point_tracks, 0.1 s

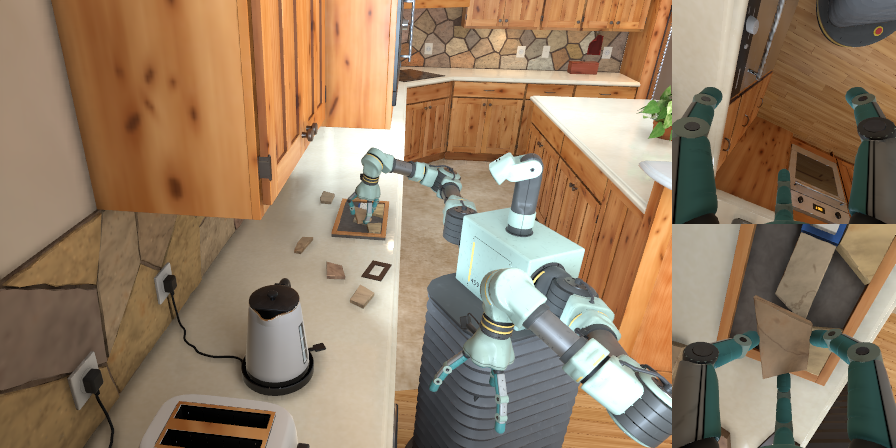R 104 -36 1932, -14 80 59, 94 29 -18, 62, tips 0 -39 146, 35 20 146, -33 19 146. L 277 342 999, -15 93 33, 67 -15 73, 142, tips 0 82 147, 71 -41 147, -71 -41 147. Base. Camera 891, 1 -90 -44
0: (367.7, 187.3, 1.862)
1: (352.0, 210.4, 1.939)
2: (372.3, 216.7, 1.925)
3: (0.000, -0.039, 0.146)
4: (0.035, 0.020, 0.146)
5: (-0.033, 0.019, 0.146)
10: (490.0, 343.7, 0.960)
11: (492.8, 379.9, 1.058)
12: (454.6, 412.6, 0.940)
13: (0.000, 0.082, 0.147)
14: (0.071, -0.041, 0.147)
15: (-0.071, -0.041, 0.147)
base: (0.000, 0.000, 0.000)

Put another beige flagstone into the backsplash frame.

0: (373.5, 183.0, 1.925)
1: (363.7, 208.4, 1.999)
2: (378.8, 213.1, 1.969)
3: (0.000, -0.031, 0.145)
4: (0.025, 0.012, 0.143)
5: (-0.024, 0.014, 0.144)
10: (489.9, 343.7, 0.960)
11: (492.7, 379.9, 1.058)
12: (454.5, 412.7, 0.940)
